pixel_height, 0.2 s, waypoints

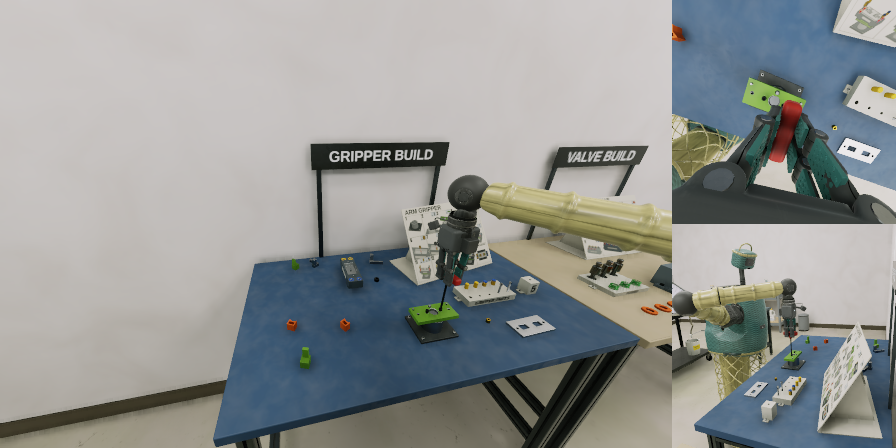R 312 370 516, 0 100 -1, 96 0 29, 19. Base. Camera 559, 0 39 92, 100 0 0

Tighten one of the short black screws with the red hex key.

R448275186500500500481 B500500500
